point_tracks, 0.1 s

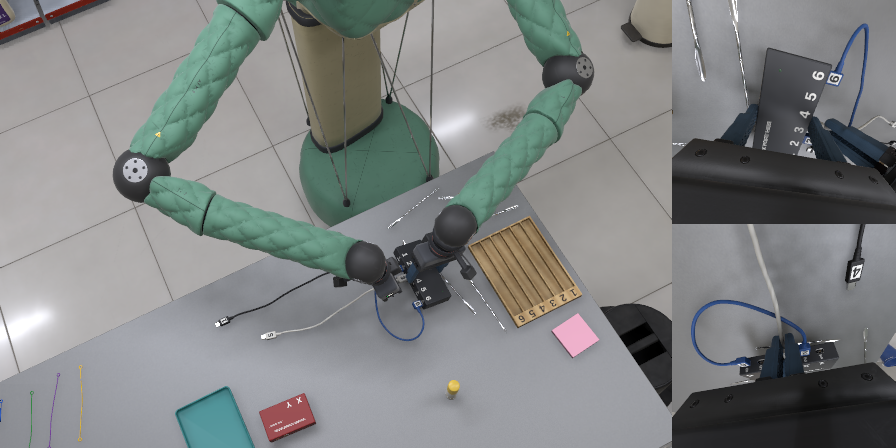R 129 136 1722, 33 27 90, -42 -82 40, 5. L 208 113 1732, -21 52 83, -88 26 -39, 70. Camera 1692, -6 -41 -91
0: (375.7, 270.6, 1.614)
1: (392.9, 286.0, 1.717)
2: (388.0, 276.8, 1.727)
10: (440.7, 245.8, 1.633)
11: (407.6, 276.7, 1.714)
12: (439.6, 265.8, 1.749)

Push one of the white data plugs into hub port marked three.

0: (378.1, 269.4, 1.613)
1: (393.6, 284.5, 1.718)
2: (389.8, 277.2, 1.726)
10: (440.8, 245.5, 1.632)
11: (409.5, 275.8, 1.716)
12: (437.9, 266.2, 1.747)
